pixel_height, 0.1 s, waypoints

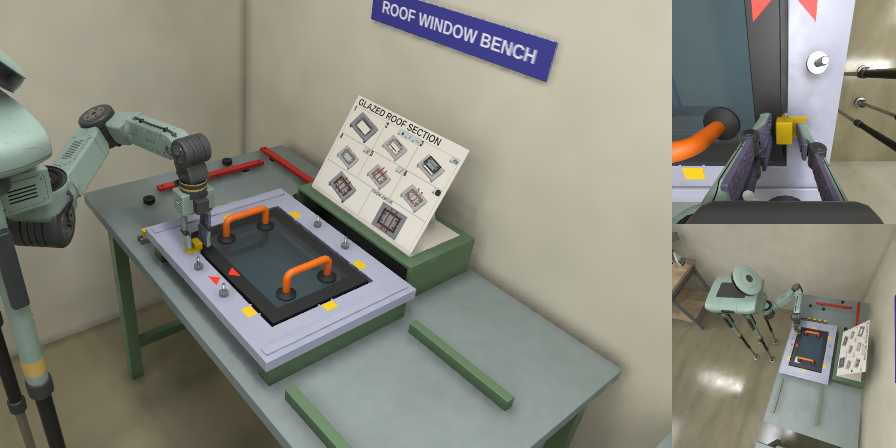R -280 840 1215, 0 100 0, -78 0 -62, 31. Base. Camera 953, 5 53 85, 100 -8 0

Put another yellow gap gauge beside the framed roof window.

R191228143500499500499 B500500500
